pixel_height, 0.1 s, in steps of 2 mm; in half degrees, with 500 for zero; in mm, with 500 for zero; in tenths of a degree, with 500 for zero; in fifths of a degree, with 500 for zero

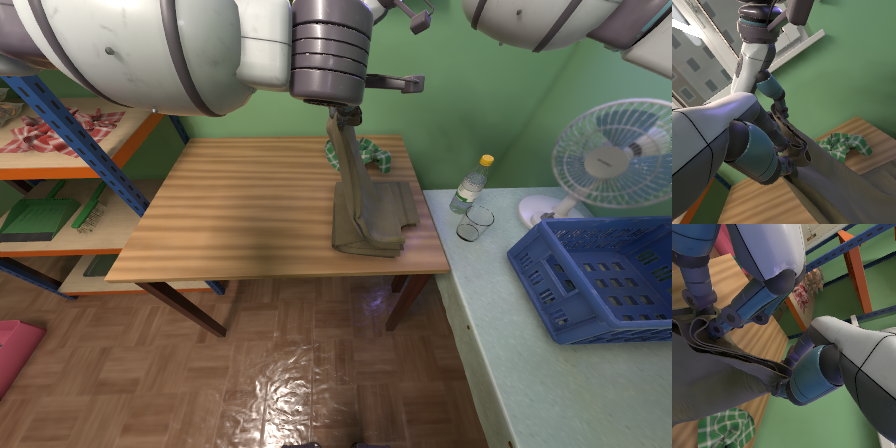R 10 221 614, -1 88 47, -100 0 -2, 0, tips 25 44 155, 30 65 155, 11 61 155. L 12 242 484, 0 91 41, 3 41 -91, 0, tips 22 -44 154, 31 -64 155, 5 -59 153. Base. Head 0 52. Camera 1385, 0 78 62, 100 0 0

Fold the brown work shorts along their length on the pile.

R338074582500500500500t500541482i499474488m496487493 L340111572500500500501t504462483i497527487m502510494 B500500500
